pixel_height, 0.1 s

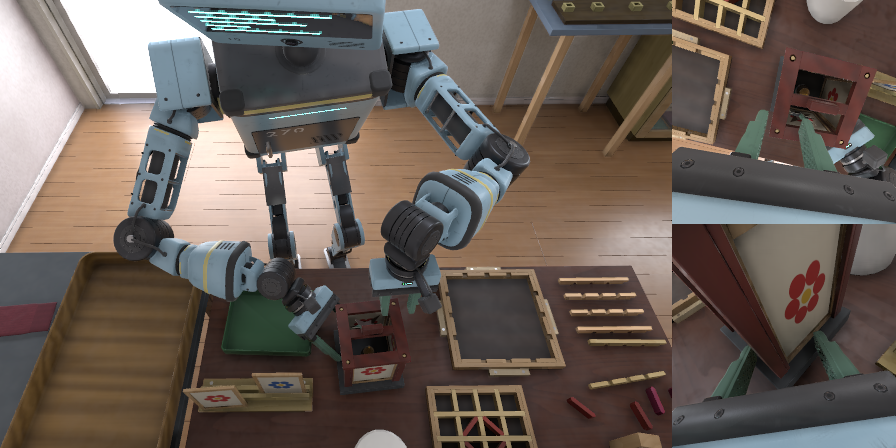R 13 887 326, 71 54 -46, -55 0 -84, 70. L 108 709 325, 0 99 -14, -100 -1 -9, 39. Base. Camera 924, -1 81 59, 100 1 0

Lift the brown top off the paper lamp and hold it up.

R345340035500500500499 L397306214501500500500
